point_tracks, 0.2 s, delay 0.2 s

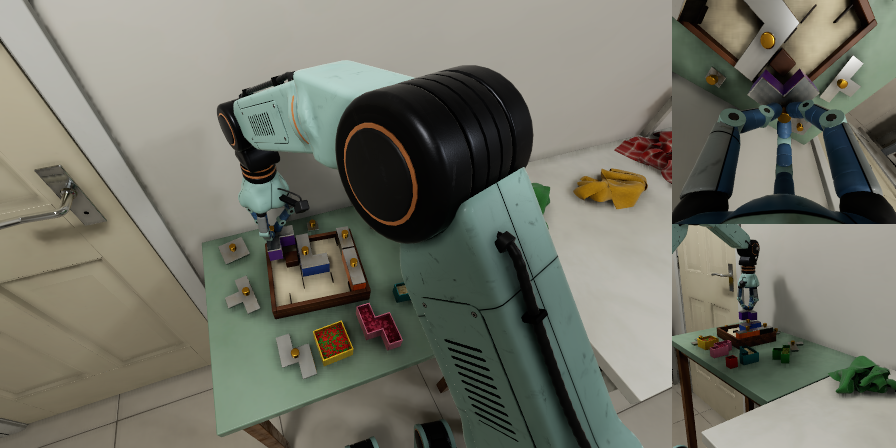R -137 10 676, -1 67 75, -89 34 -32, 8, tips 0 -11 145, 10 6 146, -12 7 146. Base. Camera 638, 0 -65 -76
0: (261.7, 185.2, 0.587)
1: (276.9, 225.4, 0.681)
2: (264.3, 230.0, 0.672)
3: (0.000, -0.011, 0.145)
4: (0.010, 0.006, 0.146)
5: (-0.012, 0.007, 0.146)
base: (0.000, 0.000, 0.000)

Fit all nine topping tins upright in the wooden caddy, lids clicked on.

0: (264.2, 195.9, 0.608)
1: (283.5, 231.6, 0.706)
2: (261.2, 239.9, 0.690)
3: (0.000, 0.017, 0.126)
4: (-0.024, -0.014, 0.115)
5: (0.023, -0.014, 0.114)
